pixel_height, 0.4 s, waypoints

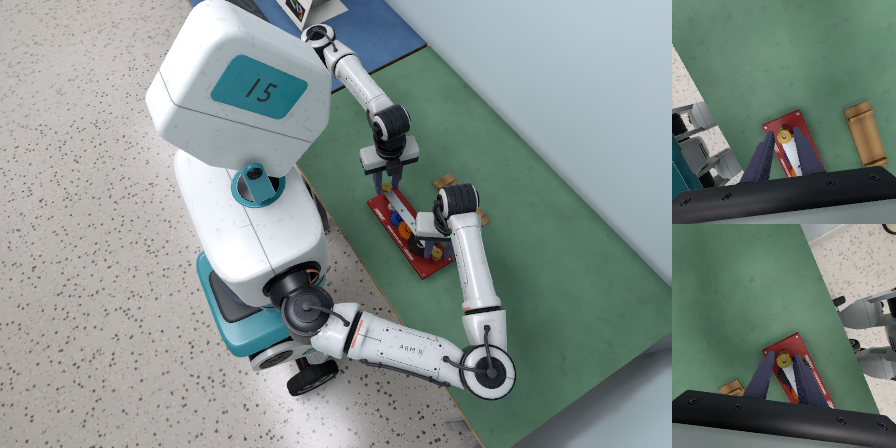R 180 975 383, 0 100 0, -100 0 9, 35. L 68 976 572, 0 100 0, 97 0 26, 35. Base. Camera 1056, -6 90 43, 100 7 0

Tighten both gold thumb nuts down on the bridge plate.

R436252080500500500465 L386185080500501500465 B500500500
